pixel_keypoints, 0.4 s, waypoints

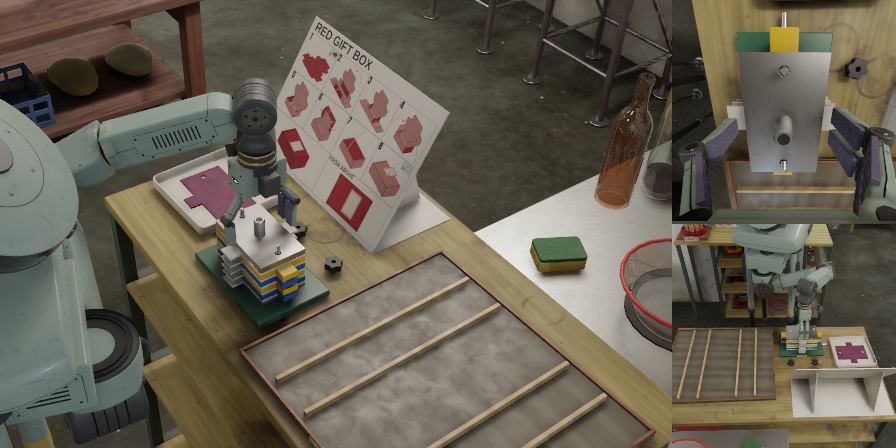R -132 6 1543, -3 76 64, 81 -36 46, 101. Base. Camera 1126, 3 -76 -65

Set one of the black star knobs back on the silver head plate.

R437362503420461508457434498
